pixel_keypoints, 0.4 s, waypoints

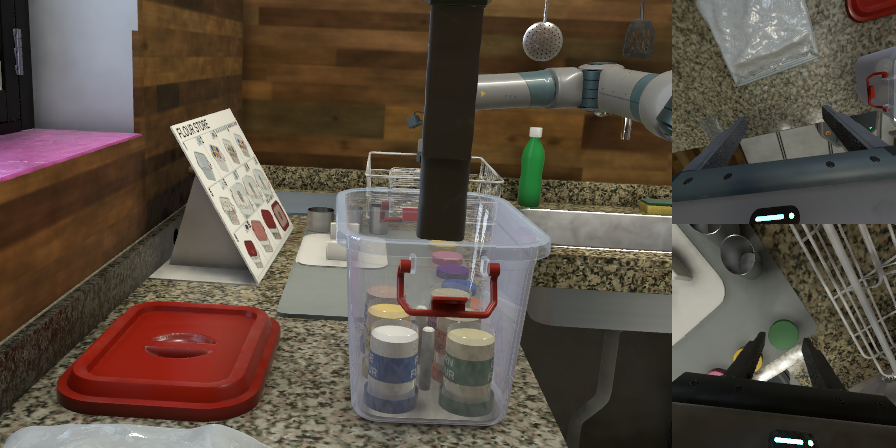R 226 -20 1581, -4 97 23, 74 -13 66, 63. L 66 -19 453, -4 97 23, 14 -22 96, 128. Base. Camera 392, 4 -97 -23

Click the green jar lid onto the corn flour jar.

R606420504588507502614498505 L619153500605426500604491500 B500500500
